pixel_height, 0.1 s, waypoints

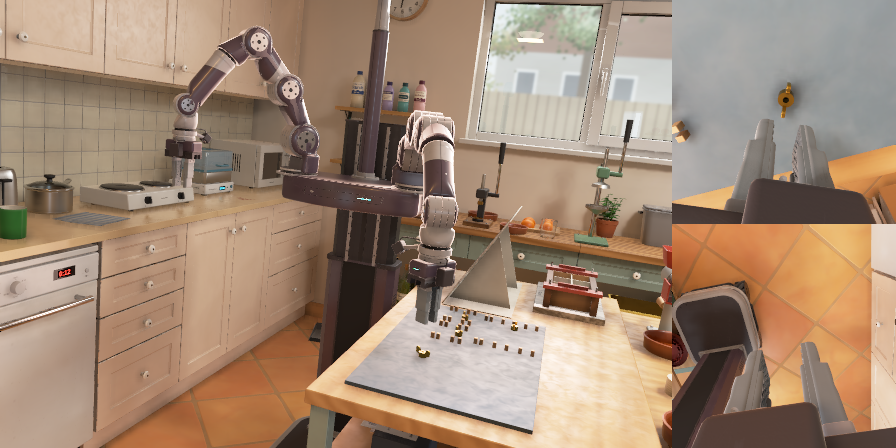R -429 225 1688, 0 100 0, -93 1 37, 27. L 231 388 1174, 1 100 1, -78 1 -62, 17. Base. Camera 486, 2 18 98, 100 -10 0

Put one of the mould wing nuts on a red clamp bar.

R181182261500500500500 L424326074499501502500 B500500500
